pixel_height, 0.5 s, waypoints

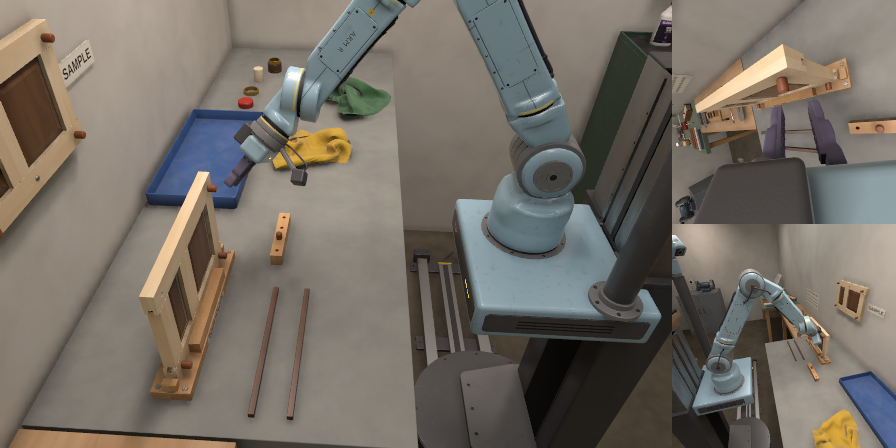R -174 527 766, -65 68 -35, 9 52 85, 24. Base. Camera 745, 1 63 77, 100 -2 0

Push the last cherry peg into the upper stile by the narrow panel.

R248188179467530461500
